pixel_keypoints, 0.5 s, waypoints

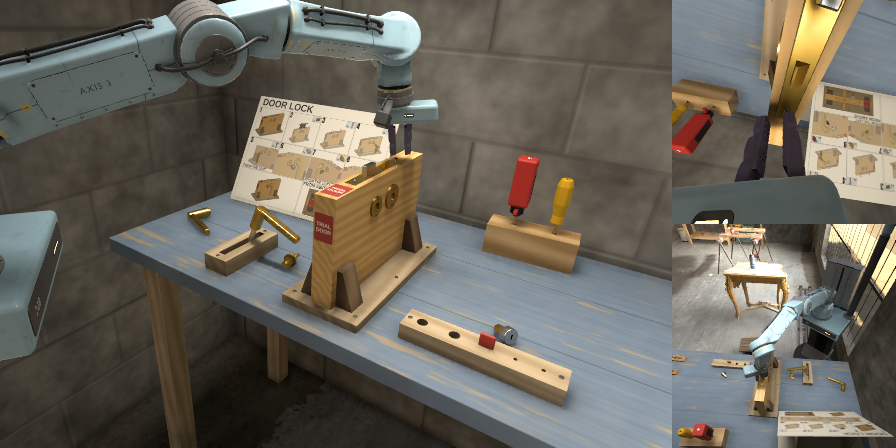R 117 -148 885, 9 87 49, -99 2 15, 16. Base. Camera 486, 5 -91 -42

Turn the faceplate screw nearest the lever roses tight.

R556291501563381515553388487 B500500500
